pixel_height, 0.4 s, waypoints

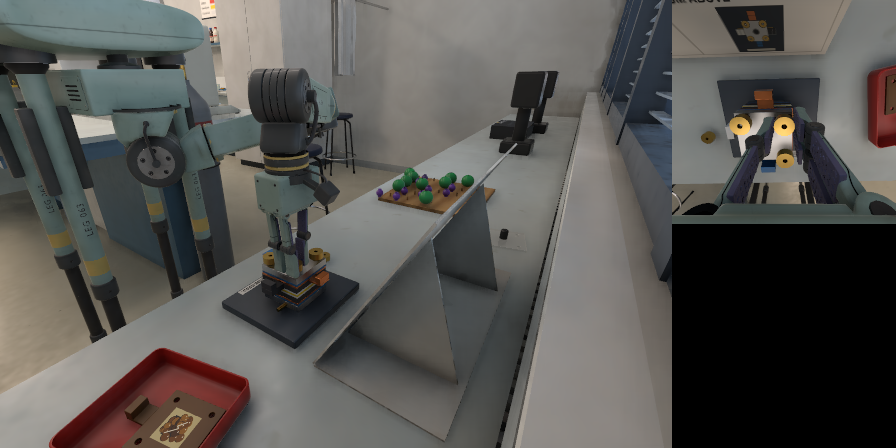R -70 274 463, 1 100 0, -60 0 -80, 24. Base. Camera 386, 0 42 91, 100 1 0

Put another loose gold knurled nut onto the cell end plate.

R294258111500605500492 B500500500
